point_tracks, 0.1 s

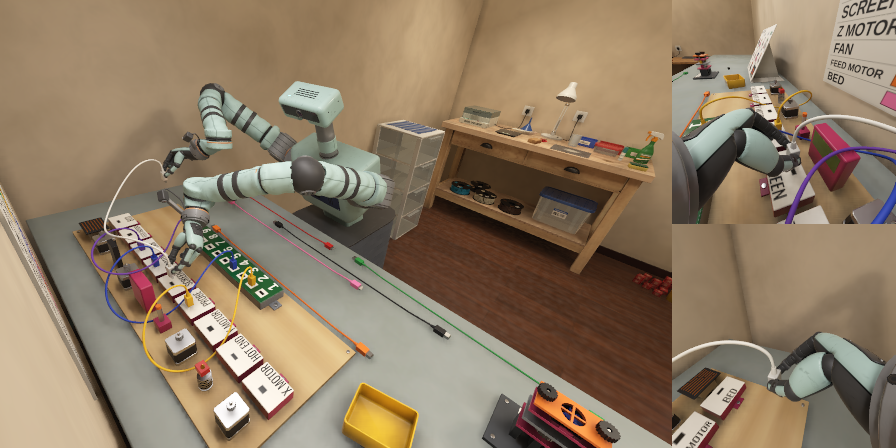R -529 -159 941, -56 82 -11, -73 -42 53, 5, tips 13 26 104, 13 49 105, 6 38 53. L -375 100 699, -53 83 -15, -77 -40 50, 4, tips 14 -27 104, 14 -50 105, 5 -37 53. Base. Camera 565, 12 -85 -51
0: (188.0, 141.0, 0.954)
1: (165.9, 173.0, 0.934)
2: (162.5, 170.3, 0.947)
3: (0.013, 0.026, 0.104)
4: (0.013, 0.049, 0.105)
5: (0.006, 0.038, 0.053)
10: (203.1, 223.1, 0.717)
11: (169.4, 264.1, 0.705)
12: (174.7, 269.0, 0.693)
13: (0.014, -0.027, 0.104)
14: (0.014, -0.050, 0.105)
15: (0.005, -0.037, 0.053)
base: (0.000, 0.000, 0.000)

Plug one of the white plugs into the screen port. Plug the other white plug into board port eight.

0: (188.0, 141.1, 0.954)
1: (165.6, 172.7, 0.935)
2: (162.8, 170.6, 0.946)
3: (0.015, 0.042, 0.099)
4: (0.015, 0.035, 0.100)
10: (202.8, 227.2, 0.721)
11: (169.6, 268.4, 0.708)
12: (173.9, 272.5, 0.698)
13: (0.016, -0.041, 0.100)
14: (0.016, -0.037, 0.100)
15: (0.005, -0.038, 0.053)
